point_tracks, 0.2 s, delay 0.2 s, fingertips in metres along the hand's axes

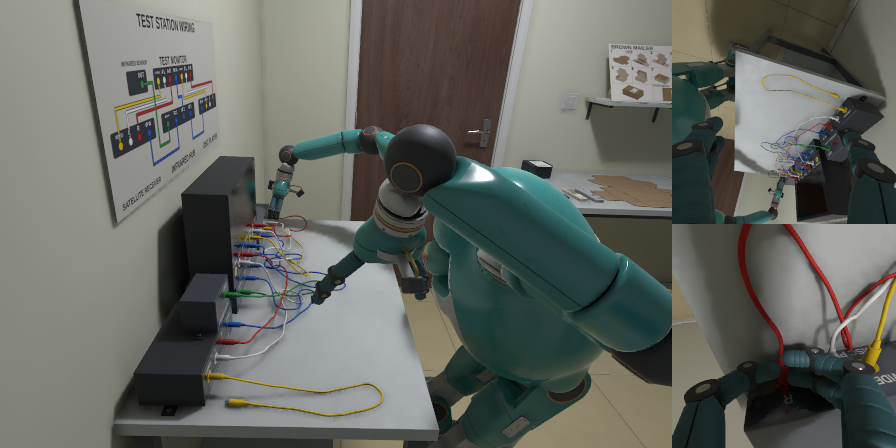R -224 -19 1531, -26 93 25, -2 25 -97, 3, tips 0 -12 130, 12 7 130, -12 10 132. L 49 94 597, -15 67 73, -97 6 -25, 126, tips 0 75 145, 12 -74 147, -12 -74 147. Base. Camera 613, 4 -92 -38
0: (280.6, 185.9, 1.502)
1: (273.5, 216.9, 1.542)
2: (272.4, 218.4, 1.520)
3 thumb: (0.000, -0.012, 0.130)
4 index: (0.012, 0.007, 0.130)
5 middle: (-0.012, 0.010, 0.132)
10: (390.7, 234.0, 0.510)
11: (319.3, 294.7, 0.579)
12: (417.3, 284.7, 0.616)
13 thumb: (0.000, 0.075, 0.145)
14 index: (0.012, -0.074, 0.147)
15 middle: (-0.012, -0.074, 0.147)
base: (0.000, 0.000, 0.000)

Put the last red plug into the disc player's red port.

0: (281.0, 185.9, 1.502)
1: (274.3, 216.4, 1.549)
2: (272.6, 218.9, 1.513)
3 thumb: (0.000, -0.019, 0.129)
4 index: (0.012, 0.018, 0.130)
5 middle: (-0.012, 0.017, 0.130)
10: (391.1, 234.0, 0.510)
11: (319.6, 294.6, 0.579)
12: (417.5, 284.7, 0.616)
